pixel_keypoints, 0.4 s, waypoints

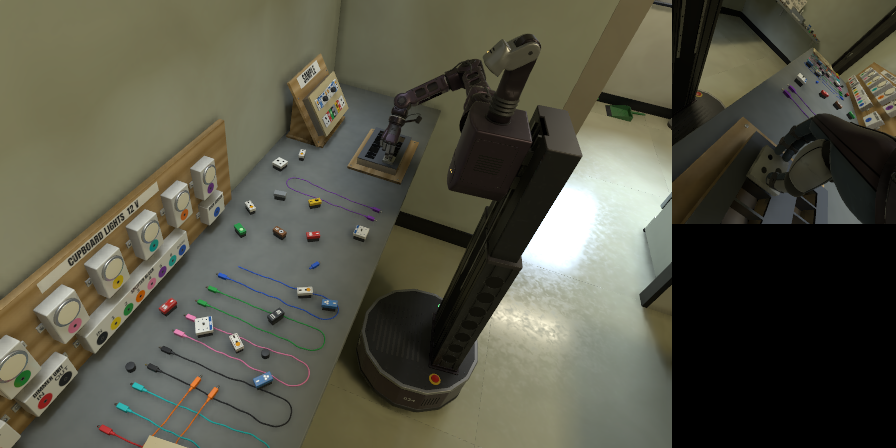R 215 -275 1676, -10 72 69, -36 62 -70, 22, tips 13 22 105, 20 56 105, 5 57 105, -8 34 56, -18 33 50. Base. Camera 1026, 10 -71 -70

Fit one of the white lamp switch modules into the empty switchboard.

R558347488553381492549391487t500493500i500508500m500507500r499500500l500500500 B500500500
